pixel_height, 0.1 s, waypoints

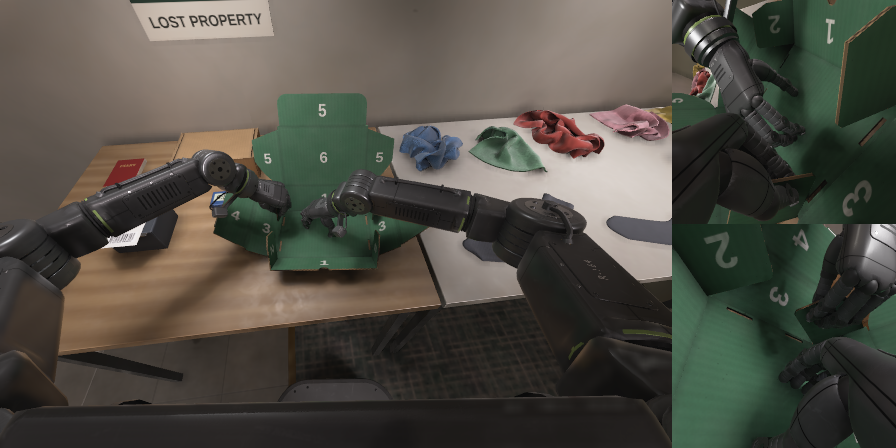R -44 539 385, 0 100 0, -89 0 46, 55, tips 13 8 104, 18 74 105, 3 78 105, -11 79 102, -23 78 91. L -147 504 415, -1 97 23, -100 -1 0, 0, tips 8 -32 104, 15 -42 104, 3 -42 105, -11 -42 102, -23 -42 92. Base. Head -1 53. Camera 554, 0 80 60, 100 0 0

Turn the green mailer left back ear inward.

R320232002500499500506t500494501i500504500m500498500r500500500l500501499 L279221025497498502501t511467481i502514493m501509495r501506497l497503499 B500499500 E497500
